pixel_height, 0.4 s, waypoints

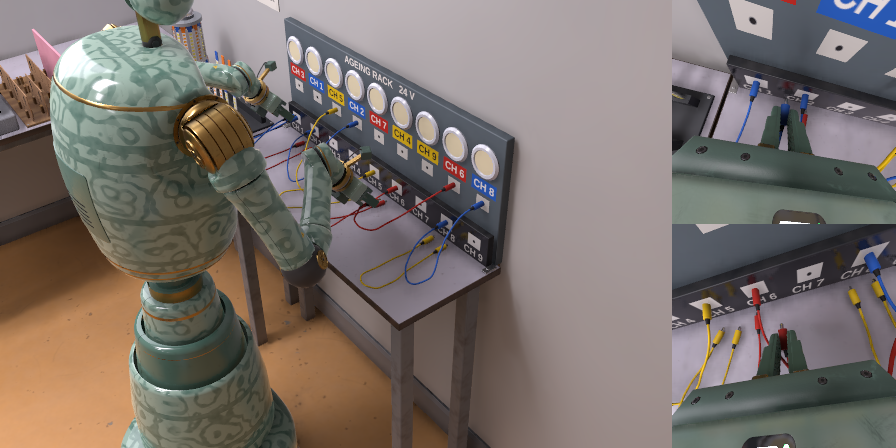R 30 1073 1509, 54 76 35, 54 0 -84, 11. L -192 1043 1897, 52 76 39, 60 0 -80, 11. Base. Camera 1149, -3 60 80, 100 5 0

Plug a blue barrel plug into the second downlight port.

R397208064500498500489 L295101158500497500489 B500500500
